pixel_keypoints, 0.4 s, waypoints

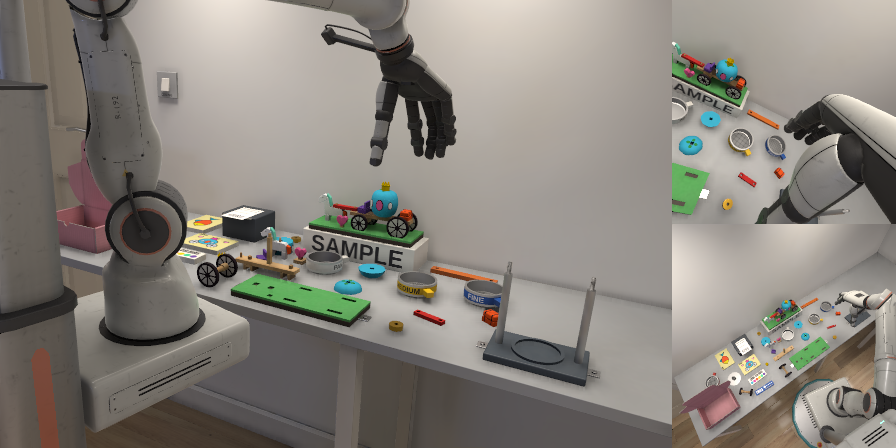R 124 -137 1071, -5 96 28, 63 -19 75, 136, tips 21 -16 175, 30 148 177, 6 149 178, -18 150 173, -40 147 146. Base. Camera 532, 5 -96 -28

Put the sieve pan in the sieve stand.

R566301510538402512582390507t500508501i500492501m500492500r500493500l500494503 B500500500
